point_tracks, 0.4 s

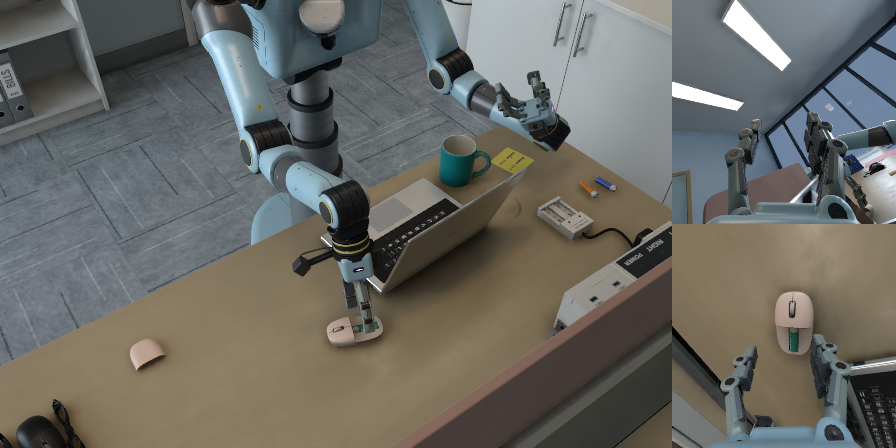R 50 164 1208, 16 85 50, -20 -46 86, 68. L 354 -263 1304, -54 -26 -80, -84 20 50, 56. Camera 1022, -2 -71 -70
0: (353.2, 259.0, 1.149)
1: (368.5, 328.5, 1.170)
2: (357.2, 300.2, 1.246)
10: (534.9, 112.5, 1.400)
11: (497.6, 93.9, 1.323)
12: (535.7, 82.2, 1.285)

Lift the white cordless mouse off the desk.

0: (361.9, 279.6, 1.150)
1: (368.1, 341.6, 1.202)
2: (356.6, 304.4, 1.265)
10: (534.9, 112.6, 1.400)
11: (497.6, 94.0, 1.324)
12: (535.7, 82.4, 1.285)
